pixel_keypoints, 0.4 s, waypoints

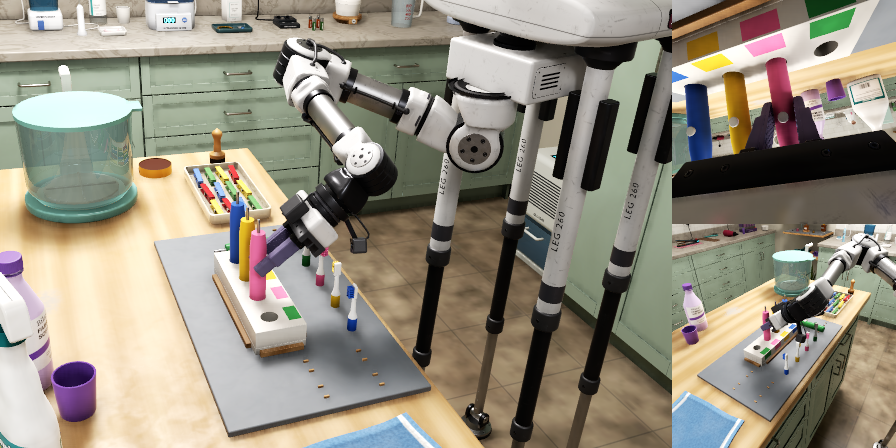R -116 59 1151, -77 64 5, 31 44 -84, 25. Camera 692, 6 -89 -45

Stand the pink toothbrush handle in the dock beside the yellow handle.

R483488502423556494427566511
